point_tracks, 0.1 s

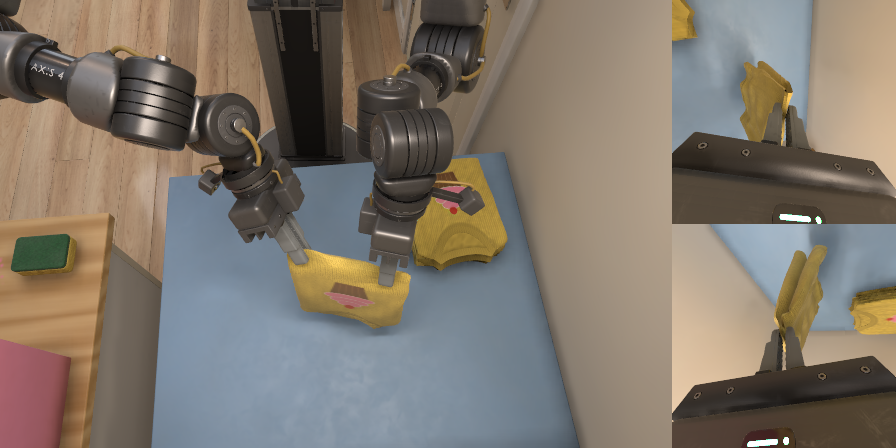R -50 39 669, 42 74 52, 23 -64 73, 6. L 71 68 656, -5 75 67, -24 64 -73, 7. Camera 1687, -1 -40 -92
0: (256.3, 183.7, 0.606)
1: (296.7, 257.6, 0.659)
2: (302.1, 244.6, 0.679)
10: (398.3, 204.9, 0.576)
11: (385.0, 279.5, 0.646)
12: (388.2, 265.2, 0.666)

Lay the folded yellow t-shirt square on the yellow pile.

0: (303.1, 180.7, 0.607)
1: (345.2, 250.8, 0.662)
2: (347.2, 238.2, 0.681)
10: (449.4, 186.5, 0.584)
11: (436.1, 262.3, 0.654)
12: (435.8, 249.2, 0.673)
